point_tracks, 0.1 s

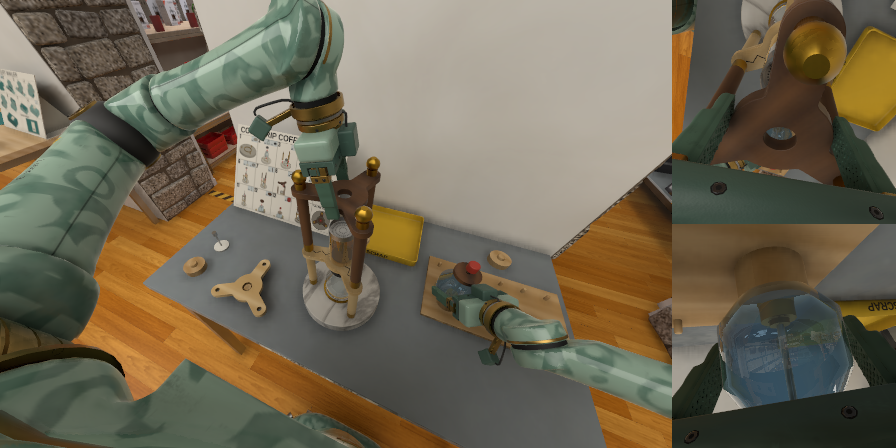R 298 163 558, -9 -11 99, -99 9 -8, 91. L 4 -49 385, 19 72 67, 22 -70 68, 78. Base. Head 22 46. Camera 1349, 0 -69 -72
0: (492.5, 313.0, 0.439)
1: (475.6, 285.9, 0.562)
2: (433.1, 290.8, 0.553)
10: (320.5, 123.3, 0.304)
11: (342.7, 178.1, 0.418)
12: (330.6, 213.4, 0.351)
base: (0.000, 0.000, 0.000)
head: (0.384, 0.804)

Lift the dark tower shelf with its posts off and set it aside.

0: (492.2, 312.8, 0.439)
1: (479.2, 285.7, 0.563)
2: (429.5, 291.6, 0.553)
10: (316.8, 104.4, 0.288)
11: (340.5, 168.5, 0.398)
12: (329.2, 198.9, 0.339)
